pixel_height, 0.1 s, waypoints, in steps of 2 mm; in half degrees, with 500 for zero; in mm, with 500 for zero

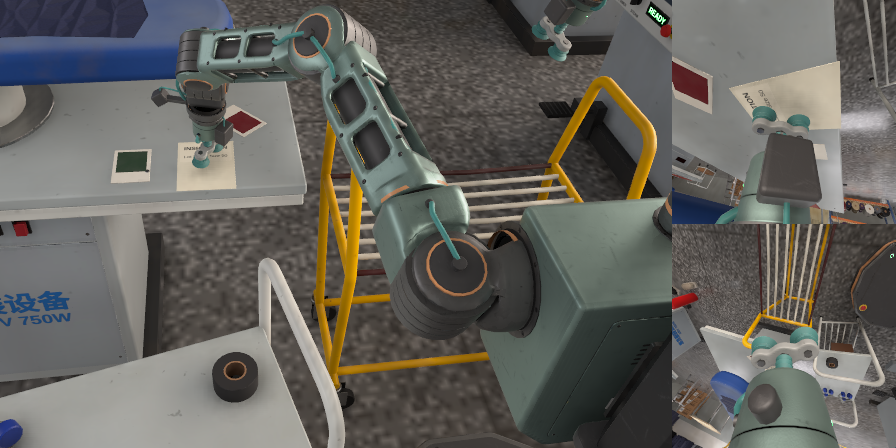R 384 487 972, -19 94 27, 47 33 -82, 40. L -192 775 997, -7 98 17, -43 13 -90, 40. Camera 1551, 5 69 73, 100 -7 0

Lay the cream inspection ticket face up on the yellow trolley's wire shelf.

R548042532499500499500 L205156385499499499500
